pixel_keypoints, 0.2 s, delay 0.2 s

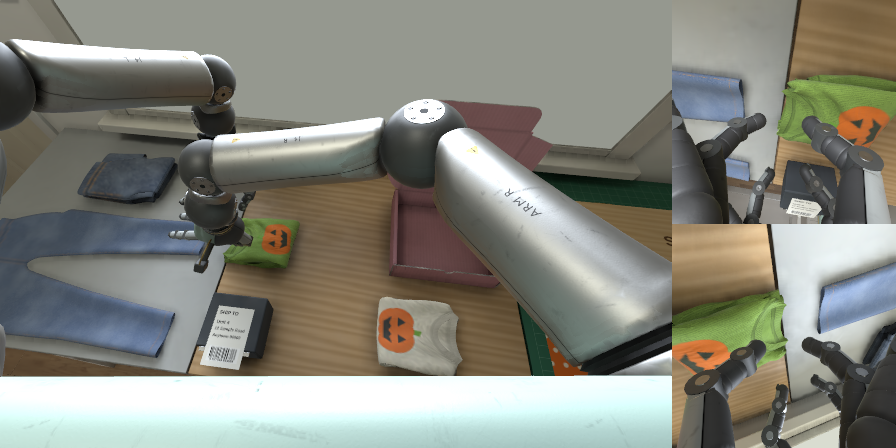R -253 33 691, -25 27 93, -95 -27 -18, 35, tips 0 -27 145, 23 103 129, 0 25 147, -23 98 133. L -258 -49 744, -12 66 74, 99 13 5, 35, tips 0 27 145, 23 -101 131, 0 -25 147, -23 -103 129. Base. Head 0 57. Camera 703, 0 -54 -84

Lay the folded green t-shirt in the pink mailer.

R383499500403526501375514499t500493502i500496503m500507502r500500499 L387409501407471501381466500t500500500i500498498m500500500r500501501 B500500500
